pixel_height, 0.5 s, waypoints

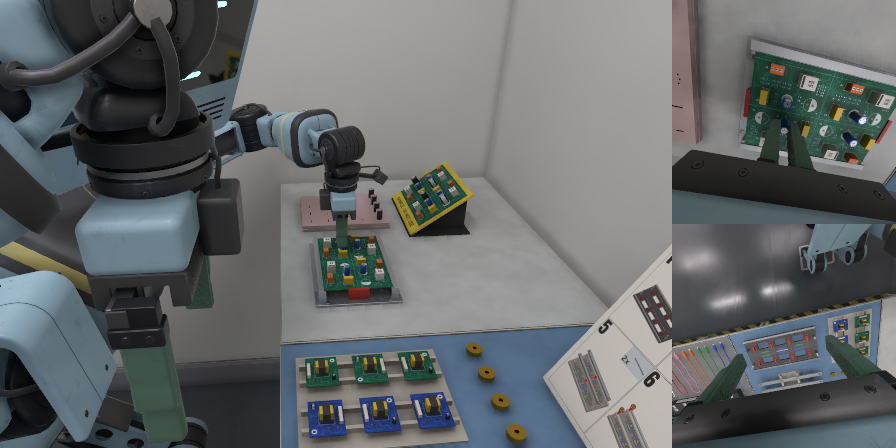R -99 224 250, 0 100 0, -10 0 100, 110. L 15 517 913, 1 100 0, 9 0 -100, 11. Base. Camera 570, 0 47 88, 100 -1 0

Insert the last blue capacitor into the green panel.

R184345347500500500500 L340240050500500500495 B500500500
